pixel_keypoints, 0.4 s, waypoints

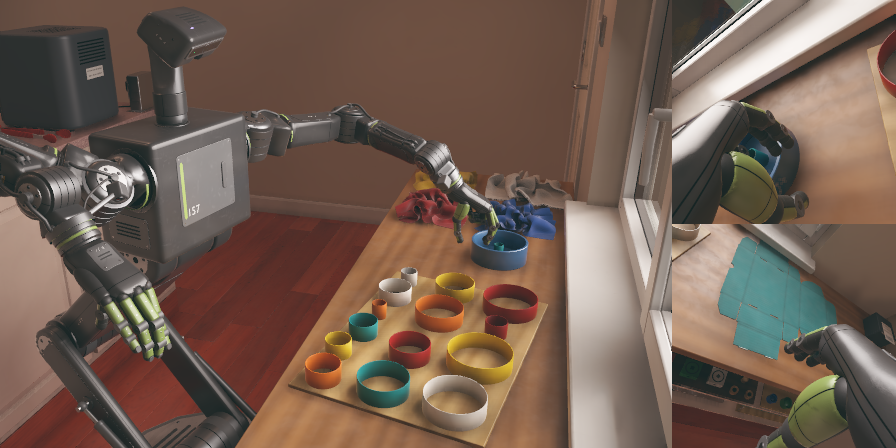R -287 152 925, 1 92 38, 87 19 -46, 96, tips 15 -12 123, 21 106 124, 4 106 125, -13 107 122, -28 104 102. L 329 34 1582, 2 93 38, -100 -1 5, 45, tips 15 -17 124, 24 -77 125, 6 -77 125, -10 -41 65, -21 -39 59. Base. Camera 728, -1 -92 -38

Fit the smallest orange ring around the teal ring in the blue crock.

R284545500 L599471440581544443613546440t500500500i500500500m500500500r500500500l500500501 B500500500
